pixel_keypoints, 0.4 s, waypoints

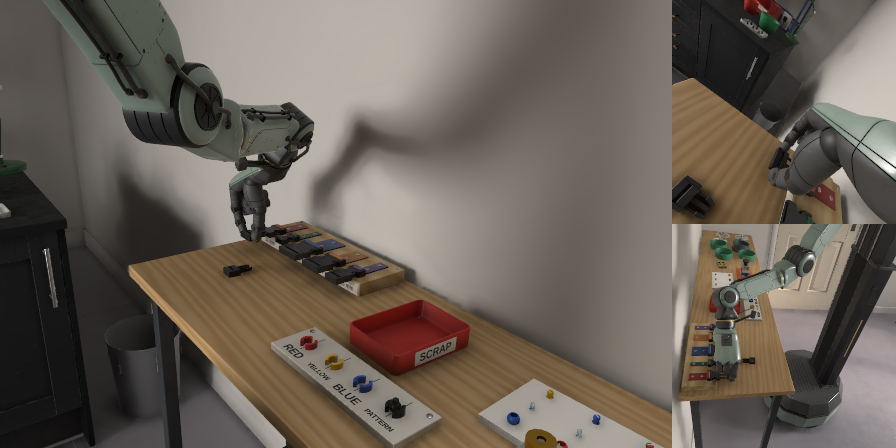R -181 12 1148, -2 95 32, -62 -27 73, 20, tips 21 29 149, 20 83 150, 8 54 76, -14 52 67. Camera 437, 3 -94 -33

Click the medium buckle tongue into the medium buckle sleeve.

R413424502417509507412504497t501520495i503481495m500500500r500500500
